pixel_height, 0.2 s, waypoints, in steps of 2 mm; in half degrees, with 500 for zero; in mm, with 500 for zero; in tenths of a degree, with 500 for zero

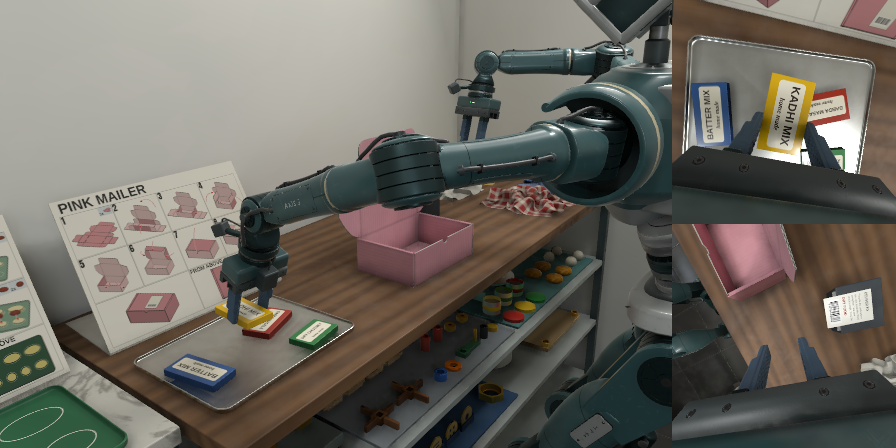R 341 320 1562, -20 97 -15, -59 0 81, 39. L -179 483 972, -24 94 23, 71 1 70, 57. Base. Camera 1340, -1 32 95, 100 4 0

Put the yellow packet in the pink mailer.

R470143510 L271291435501499499490
